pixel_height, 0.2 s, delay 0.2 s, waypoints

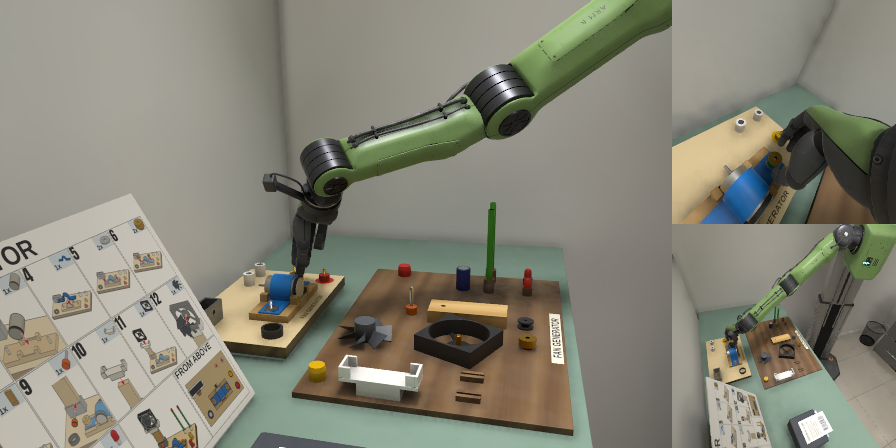R -74 353 1026, -19 98 1, -3 -1 100, 34, tips 14 23 124, 24 73 125, 5 72 124, -10 40 62. Base. Camera 428, -1 27 96, 100 3 0

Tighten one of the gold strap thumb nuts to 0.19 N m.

R299263076500500500499t501500501i500498500m501499501r500501503 B500500500
